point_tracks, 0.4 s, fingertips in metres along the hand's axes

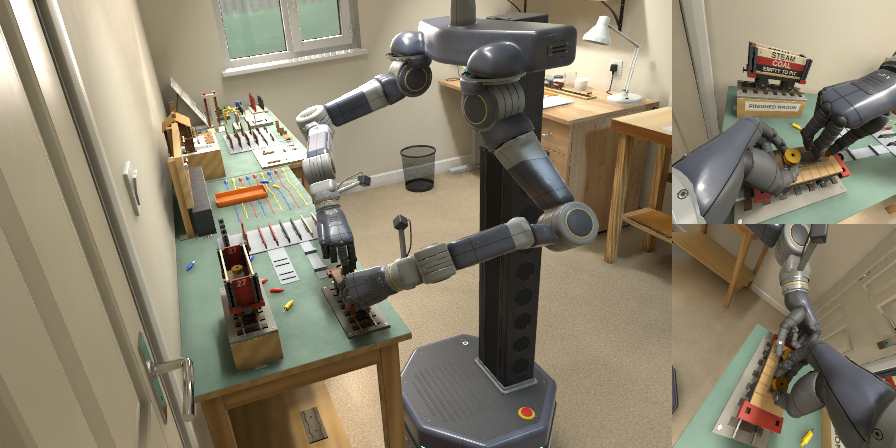R 23 98 1225, 11 89 43, 23 40 -89, 16, tips 15 31 124, 24 62 125, 5 63 125, -10 40 59, -21 40 53. L 42 141 1173, -18 27 95, 95 -21 24, 9, tips 20 -29 124, 18 -62 124, 6 -43 72, -10 -41 64, -22 -39 58. Base. Camera 719, -11 -89 -43
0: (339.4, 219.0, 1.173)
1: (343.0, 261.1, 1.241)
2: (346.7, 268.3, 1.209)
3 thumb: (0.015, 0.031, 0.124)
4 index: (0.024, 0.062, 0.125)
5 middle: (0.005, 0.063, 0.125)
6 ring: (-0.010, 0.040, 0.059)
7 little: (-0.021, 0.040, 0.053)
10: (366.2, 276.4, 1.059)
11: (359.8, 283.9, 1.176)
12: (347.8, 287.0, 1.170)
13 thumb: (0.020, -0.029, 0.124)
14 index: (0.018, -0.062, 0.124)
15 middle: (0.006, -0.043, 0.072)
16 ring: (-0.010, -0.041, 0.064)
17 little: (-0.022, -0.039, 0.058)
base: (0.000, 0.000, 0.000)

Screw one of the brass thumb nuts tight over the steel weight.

0: (339.0, 219.3, 1.173)
1: (346.3, 262.8, 1.233)
2: (342.8, 267.3, 1.216)
3 thumb: (0.016, 0.043, 0.120)
4 index: (0.023, 0.055, 0.123)
5 middle: (0.005, 0.056, 0.122)
6 ring: (-0.010, 0.041, 0.057)
7 little: (-0.021, 0.042, 0.051)
10: (366.4, 280.8, 1.066)
11: (361.9, 288.1, 1.183)
12: (348.0, 292.0, 1.176)
13 thumb: (0.015, -0.026, 0.124)
14 index: (0.015, -0.067, 0.125)
17 little: (-0.021, -0.039, 0.058)
